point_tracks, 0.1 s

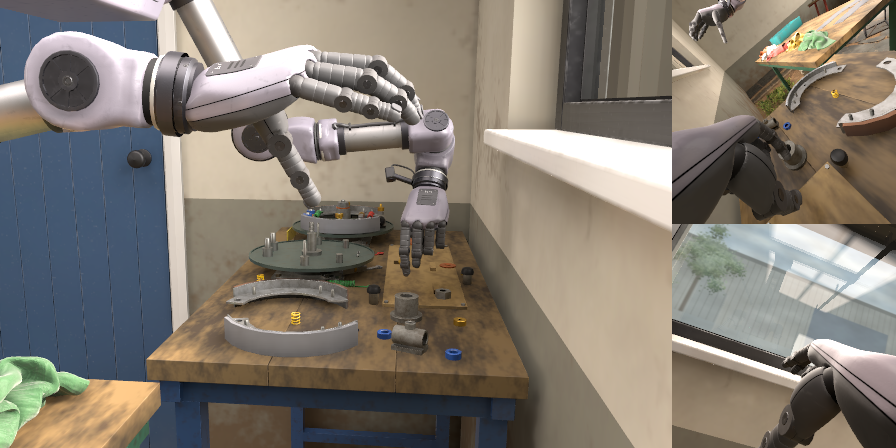R 17 -62 519, 72 62 30, 69 -62 -37, 96, tips 15 -12 123, 26 105 124, 5 106 125, -16 106 122, -40 102 103. L 137 72 1087, -1 98 19, 28 -18 94, 24, tips 15 -19 124, 23 -74 126, 5 -43 75, -11 -40 66, -27 -38 60. Base. Camera 346, 0 -98 -19
0: (246.0, 48.8, 0.483)
1: (308.6, 193.1, 0.541)
2: (405.2, 101.5, 0.498)
3: (0.015, -0.012, 0.123)
4: (0.026, 0.105, 0.124)
5: (0.005, 0.106, 0.125)
6: (-0.016, 0.106, 0.122)
7: (-0.040, 0.102, 0.103)
10: (414.7, 196.3, 1.064)
11: (414.7, 260.5, 1.108)
12: (410.5, 266.6, 1.066)
13: (0.015, -0.019, 0.124)
14: (0.023, -0.074, 0.126)
15: (0.005, -0.043, 0.075)
16: (-0.011, -0.040, 0.066)
17: (-0.027, -0.038, 0.060)
base: (0.000, 0.000, 0.000)

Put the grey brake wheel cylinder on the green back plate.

0: (245.8, 48.8, 0.483)
1: (308.4, 193.2, 0.541)
2: (405.0, 101.6, 0.498)
10: (414.7, 196.4, 1.064)
11: (414.7, 260.6, 1.108)
12: (410.6, 266.7, 1.066)
17: (-0.027, -0.038, 0.059)
base: (0.000, -0.003, 0.000)
